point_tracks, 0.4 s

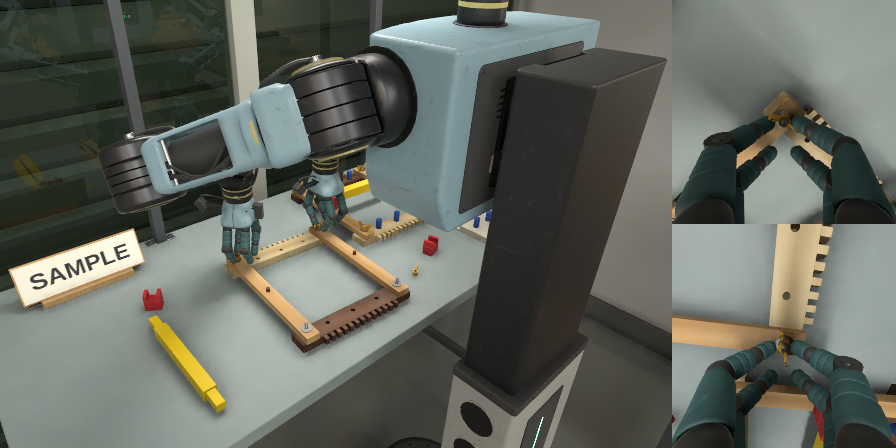R -26 -6 1191, -1 87 50, -70 -36 61, 14, tips 18 -16 131, 19 15 131, -19 16 131, -19 -15 131. L -197 62 1059, -1 86 51, 14 -50 85, 16, tips 19 15 131, 19 -17 131, -19 -15 131, -19 15 131. Base. Camera 641, 1 -86 -50
0: (324.4, 174.6, 1.131)
1: (329.1, 222.9, 1.180)
2: (319.4, 217.8, 1.201)
3: (0.018, -0.016, 0.131)
4: (0.019, 0.015, 0.131)
5: (-0.019, 0.016, 0.131)
6: (-0.019, -0.015, 0.131)
10: (237.7, 202.6, 0.999)
11: (245.2, 247.6, 1.075)
12: (240.2, 256.9, 1.044)
13: (0.019, 0.015, 0.131)
14: (0.019, -0.017, 0.131)
15: (-0.019, -0.015, 0.131)
16: (-0.019, 0.015, 0.131)
base: (0.000, 0.000, 0.000)

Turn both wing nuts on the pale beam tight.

0: (324.3, 176.6, 1.132)
1: (329.4, 224.7, 1.182)
2: (319.5, 219.5, 1.203)
3: (0.019, -0.016, 0.131)
10: (232.3, 205.7, 0.988)
11: (242.9, 254.3, 1.053)
12: (233.0, 257.3, 1.043)
14: (0.019, -0.014, 0.131)
15: (-0.019, -0.016, 0.131)
